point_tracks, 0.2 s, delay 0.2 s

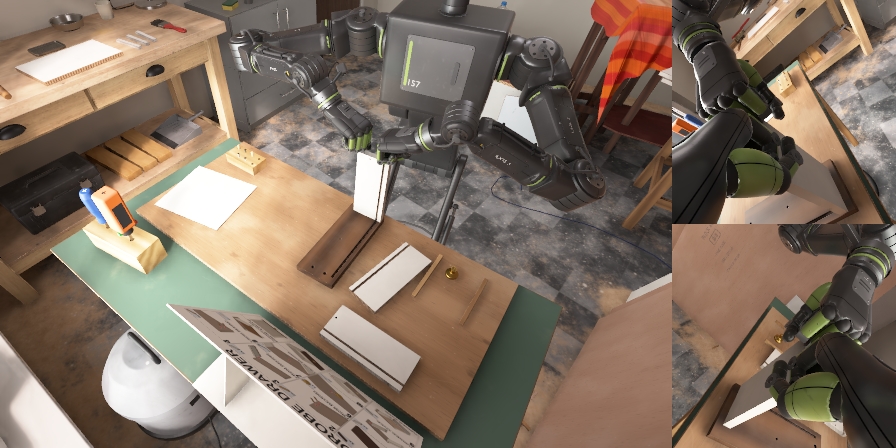R 55 -172 910, 10 75 66, 82 31 -47, 0, tips 35 65 102, 21 42 63, 5 40 63, -10 37 59, -22 37 55. L 127 -137 880, -16 60 78, 82 52 -23, 0, tips 35 -65 102, 20 -42 64, 5 -40 63, -10 -38 59, -22 -38 55. Base. Camera 1594, 1 -67 -74
0: (354.1, 107.5, 0.832)
1: (353.8, 152.8, 0.915)
2: (360.6, 154.6, 0.906)
3: (0.035, 0.065, 0.102)
4: (0.021, 0.042, 0.063)
5: (0.005, 0.040, 0.063)
6: (-0.010, 0.037, 0.059)
7: (-0.022, 0.037, 0.055)
10: (403.1, 125.2, 0.787)
11: (391.4, 167.9, 0.878)
12: (384.3, 163.8, 0.883)
13: (0.035, -0.065, 0.102)
14: (0.020, -0.042, 0.064)
15: (0.005, -0.040, 0.063)
16: (-0.010, -0.038, 0.059)
17: (-0.022, -0.038, 0.055)
base: (0.000, 0.000, 0.000)

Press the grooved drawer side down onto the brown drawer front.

0: (353.8, 114.7, 0.844)
1: (353.0, 158.0, 0.930)
2: (359.8, 160.0, 0.921)
3: (0.035, 0.066, 0.101)
4: (0.021, 0.042, 0.064)
5: (0.005, 0.040, 0.064)
10: (401.5, 131.8, 0.799)
11: (391.2, 173.3, 0.890)
12: (384.1, 169.4, 0.895)
14: (0.021, -0.042, 0.064)
15: (0.005, -0.041, 0.064)
17: (-0.021, -0.037, 0.055)
